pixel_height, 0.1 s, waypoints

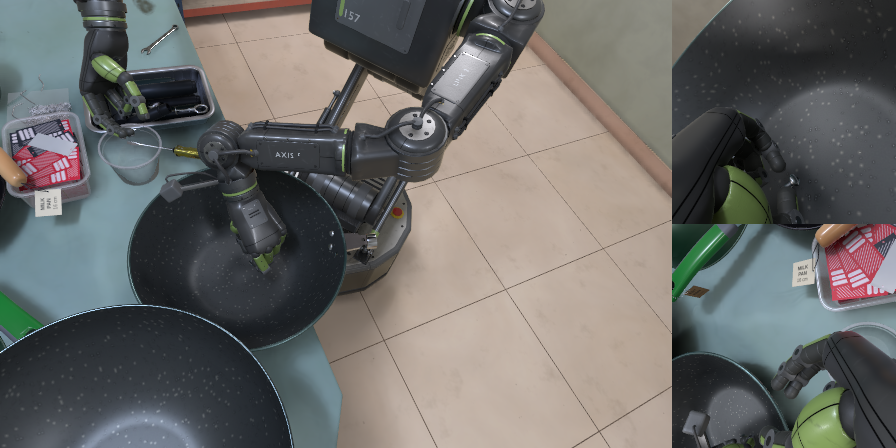R -236 543 506, 65 42 -63, -65 74 -16, 32, tips 15 23 124, 24 70 125, 7 70 125, -10 40 66, -22 39 59. L -37 733 381, 1 100 0, -61 1 80, 6, tips 18 -32 106, 18 -62 108, 6 -43 74, -10 -40 66, -21 -39 60. Camera 750, 13 83 54, 99 -16 0

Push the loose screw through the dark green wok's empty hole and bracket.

R131120207500500501501t500499500i500500500m500500500r500500500l501500499 L251257017500500500501i500500500m500500500r500500500l500500499
